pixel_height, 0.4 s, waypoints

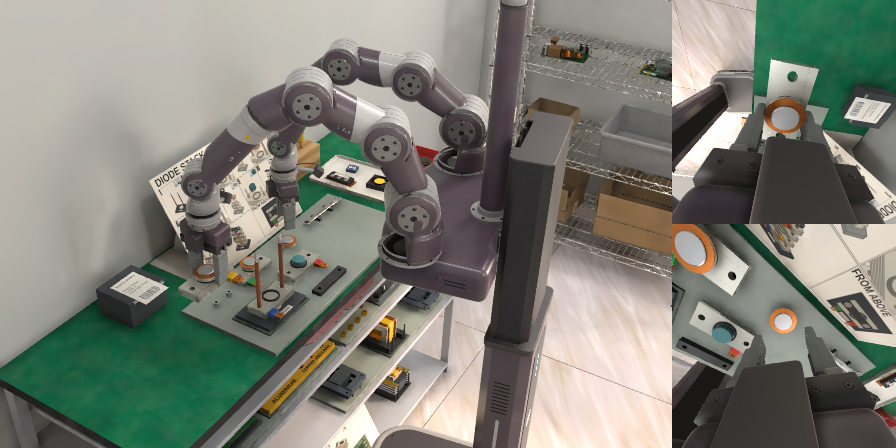R -132 1226 1886, 1 100 1, -32 0 95, 58. L -263 1066 1436, 0 100 0, -84 0 54, 51. Base. Camera 1324, 0 55 83, 100 0 0

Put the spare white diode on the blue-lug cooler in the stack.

R285220088500499501500 L209270260499499500490 B501500501
